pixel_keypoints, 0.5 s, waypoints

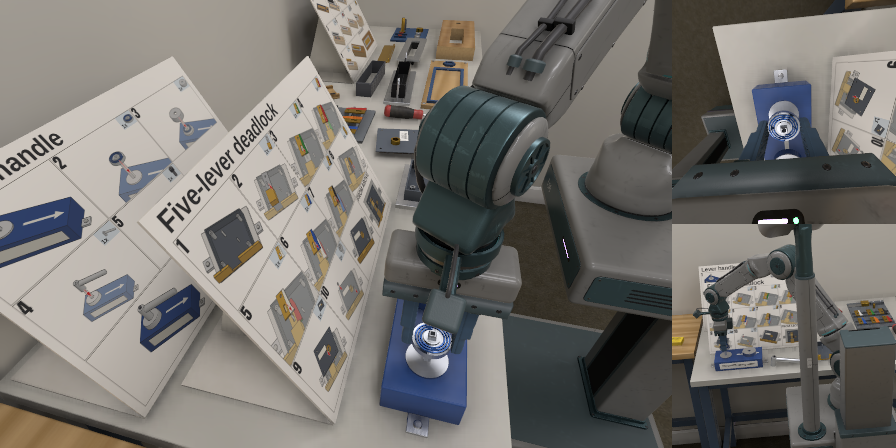R 103 118 418, 1 77 64, -97 -15 20, 41. Base. Camera 452, -2 -77 -64

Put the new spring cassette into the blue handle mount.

R613556523618680522571665516 B500500500
